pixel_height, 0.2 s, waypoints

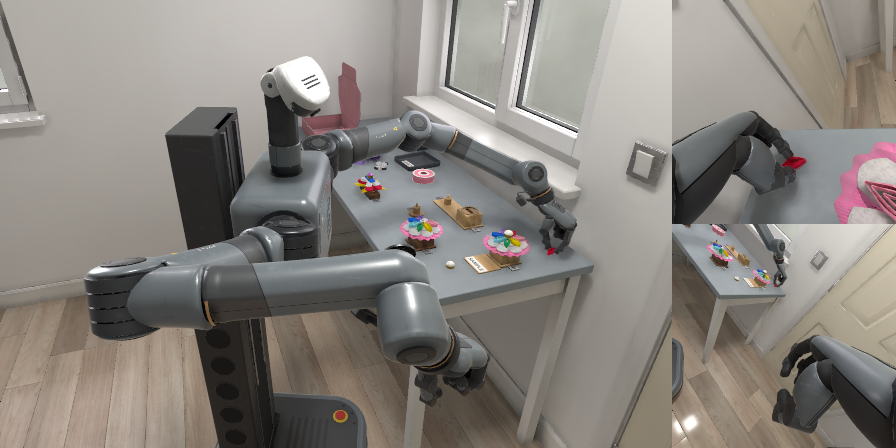R 150 554 481, -1 100 0, 79 1 61, 8, tips 17 29 108, 25 63 109, 6 44 75, -13 40 67. L 605 725 1133, 0 100 1, -85 0 52, 2, tips 16 -32 123, 24 -58 125, 6 -44 67, -13 -40 58. Base. Camera 757, -1 49 87, 100 1 0

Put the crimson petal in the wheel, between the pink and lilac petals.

R443390203500500500501t500500500i500500500m500500500r500500499 L547237068500500500498t502493498i499507498m500500498r500499499 B500500500
